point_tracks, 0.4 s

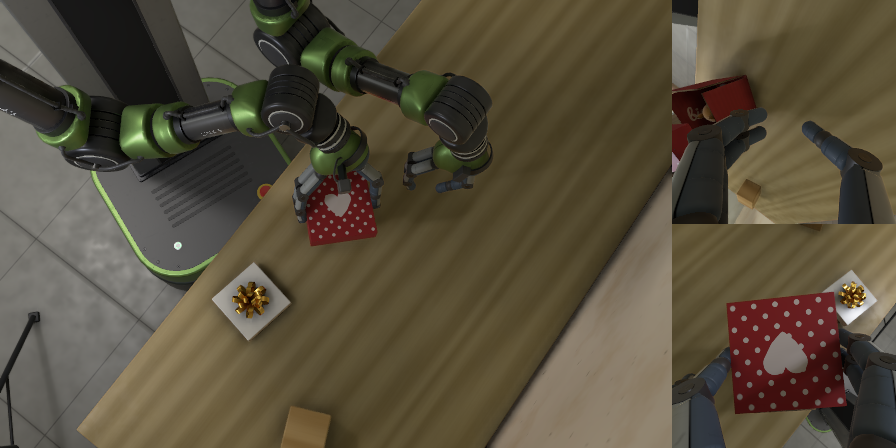R 4 -31 1174, -1 68 74, -98 13 -13, 105, tips 0 -61 146, 12 61 147, -12 62 147. L 158 -72 1238, -36 33 87, 92 25 29, 38, tips 0 29 145, 12 -27 146, -12 -27 146. Base. Camera 1281, 1 -25 -97
0: (338.6, 149.0, 1.086)
1: (375.0, 199.4, 1.183)
2: (299.8, 209.1, 1.166)
3: (0.000, -0.061, 0.146)
4: (0.012, 0.061, 0.147)
5: (-0.012, 0.062, 0.147)
10: (462.7, 152.9, 1.134)
11: (441.4, 185.9, 1.247)
12: (411.5, 177.1, 1.230)
13: (0.000, 0.029, 0.145)
14: (0.012, -0.027, 0.146)
15: (-0.012, -0.027, 0.146)
base: (0.000, 0.000, 0.000)

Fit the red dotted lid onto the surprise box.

0: (342.2, 122.0, 1.119)
1: (371.6, 177.5, 1.210)
2: (306.5, 181.9, 1.197)
3: (0.000, -0.056, 0.147)
4: (0.012, 0.055, 0.148)
5: (-0.012, 0.057, 0.148)
10: (476.7, 149.9, 1.148)
11: (452.5, 184.0, 1.260)
12: (423.5, 176.8, 1.240)
14: (0.012, -0.026, 0.146)
15: (-0.012, -0.026, 0.146)
